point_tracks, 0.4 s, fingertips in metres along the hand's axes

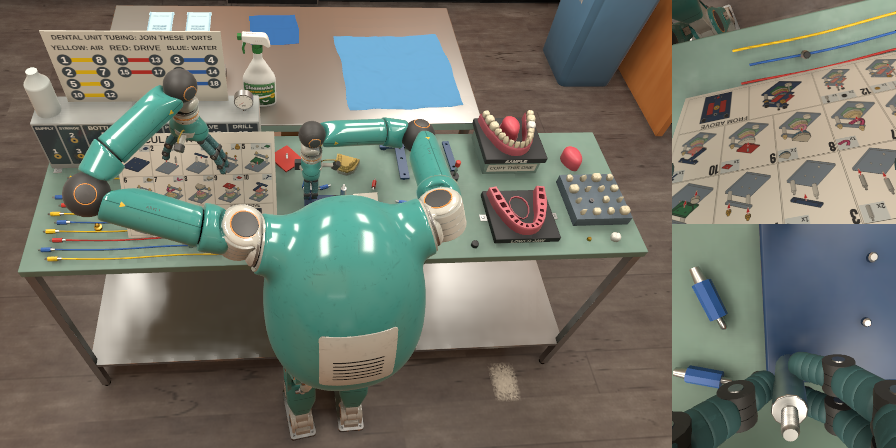R -78 -99 1726, -6 59 81, 7 81 -58, 7, tips 0 -12 145, 12 11 145, -12 12 146. L -348 -157 1431, -6 60 80, -98 -18 6, 126, tips 0 75 145, 12 -74 147, -12 -74 147. Base. Camera 1387, 6 -59 -81
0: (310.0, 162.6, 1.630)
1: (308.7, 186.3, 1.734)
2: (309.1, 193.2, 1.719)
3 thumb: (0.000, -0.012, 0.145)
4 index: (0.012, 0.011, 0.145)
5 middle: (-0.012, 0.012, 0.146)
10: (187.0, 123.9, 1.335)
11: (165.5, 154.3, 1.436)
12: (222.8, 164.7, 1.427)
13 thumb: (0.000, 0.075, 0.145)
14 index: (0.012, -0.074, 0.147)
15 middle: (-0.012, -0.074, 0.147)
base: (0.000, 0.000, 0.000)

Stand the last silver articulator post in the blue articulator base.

0: (310.1, 163.2, 1.630)
1: (311.7, 188.5, 1.731)
2: (306.6, 191.9, 1.722)
3 thumb: (0.000, 0.000, 0.139)
4 index: (0.012, 0.002, 0.142)
5 middle: (-0.012, 0.001, 0.141)
10: (186.9, 124.0, 1.335)
11: (165.4, 154.4, 1.436)
12: (222.7, 164.8, 1.427)
